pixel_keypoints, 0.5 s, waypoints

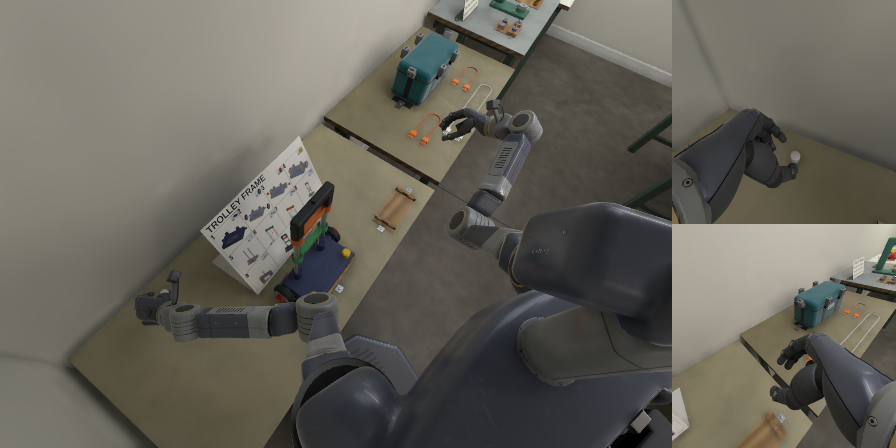R 348 -294 1024, -71 30 63, 8 -86 50, 34, tips 15 22 125, 24 71 125, 6 72 125, -10 40 66, -22 39 60. L -494 197 908, -21 -10 97, 98 -7 21, 23, tips 15 -20 124, 15 -73 125, 6 -43 75, -10 -40 66, -22 -39 60. Base. Camera 1016, 10 -49 -87

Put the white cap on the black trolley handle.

R645332501608369503607354498t500500500i500500500r500500499l500500500 L310636528329606521317611523t500500500i500500500m500500500r500500500l500500500 B500500500
